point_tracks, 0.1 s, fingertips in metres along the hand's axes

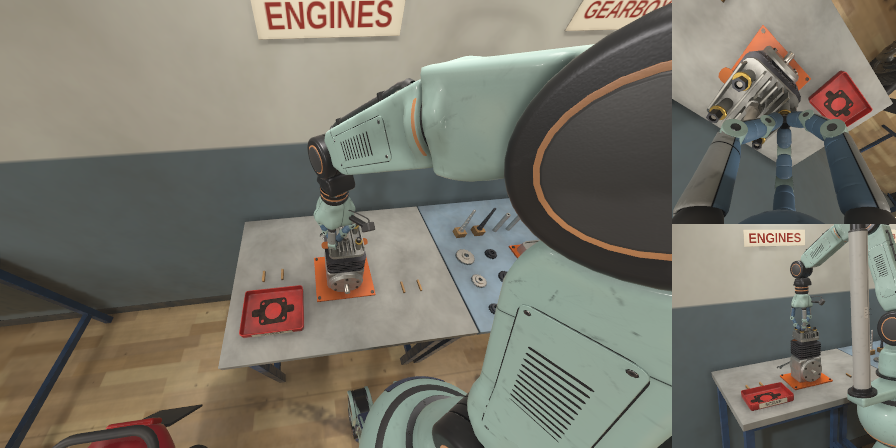R -3 39 585, 0 65 76, -93 28 -23, 7, tips 0 -10 146, 11 6 146, -11 7 146. Base. Head -8 50. Camera 744, 0 -64 -77
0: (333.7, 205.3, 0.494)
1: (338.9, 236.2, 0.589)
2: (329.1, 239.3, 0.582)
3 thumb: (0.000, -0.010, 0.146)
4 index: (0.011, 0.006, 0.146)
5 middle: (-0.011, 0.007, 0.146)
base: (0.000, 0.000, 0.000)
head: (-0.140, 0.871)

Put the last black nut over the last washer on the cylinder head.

0: (333.7, 206.3, 0.496)
1: (337.7, 237.8, 0.589)
2: (330.3, 239.1, 0.586)
3 thumb: (0.000, 0.002, 0.139)
4 index: (-0.005, -0.003, 0.136)
5 middle: (0.004, -0.002, 0.136)
